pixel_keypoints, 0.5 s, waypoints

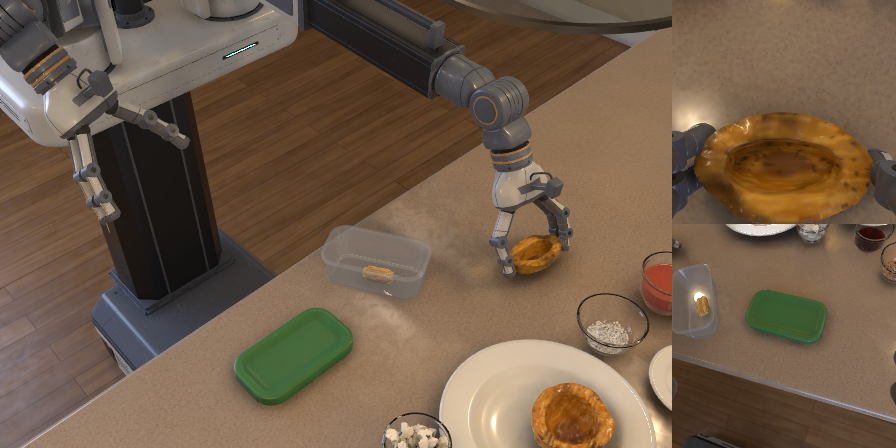R -244 -64 961, 60 73 33, -47 65 -59, 126, tips 0 -75 146, 12 74 147, -12 74 147. L 309 45 1180, 29 91 30, -83 40 -38, 87, tips 0 55 145, 12 -48 147, -12 -50 147. Camera 873, -4 -74 -67

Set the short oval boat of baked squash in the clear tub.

R241312500342373500270478500 L639379458623508464678483448t500495501i500505500m500506500
